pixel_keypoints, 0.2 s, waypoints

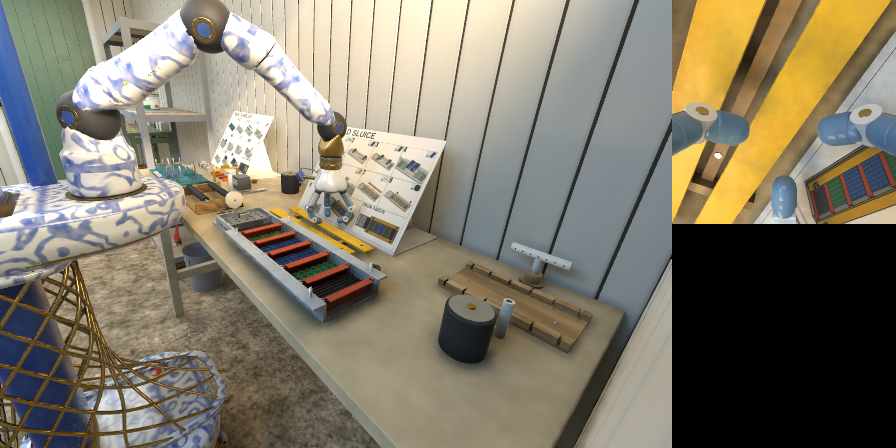R -20 -10 858, -4 93 38, 80 -20 57, 49, tips 0 -33 133, 28 16 133, -28 16 133. Base. Camera 348, 4 -92 -38

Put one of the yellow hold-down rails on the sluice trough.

R492433503480499500502491505t500500501i500500500m499500500 B500500500
